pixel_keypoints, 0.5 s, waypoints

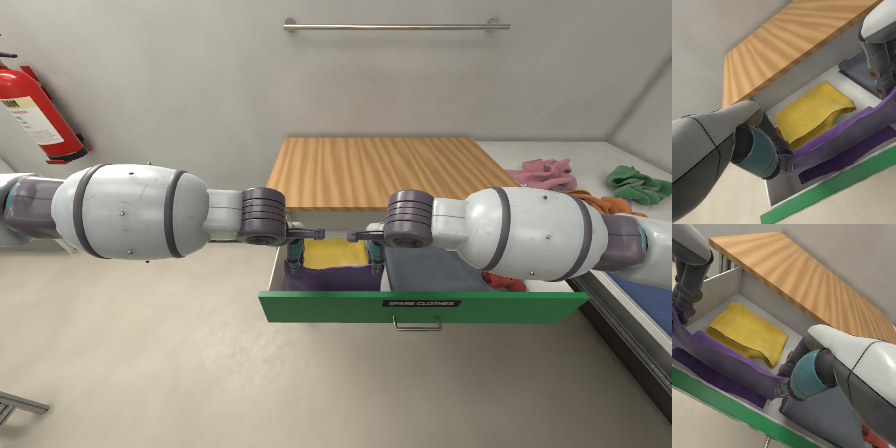R 104 110 637, 0 83 56, -1 -56 83, 0, tips 21 48 155, 30 65 155, 6 61 153. L -106 109 638, 0 83 55, 0 55 -83, 0, tips 20 -47 154, 31 -63 155, 7 -63 154. Base. Head 0 42. Camera 671, 0 -74 -67

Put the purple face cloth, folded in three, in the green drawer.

R542525522539584508538576509t505539483i499475489m501491496 L456524522459583507460576508t505463483i497524489m500510495 B500500500 E500499
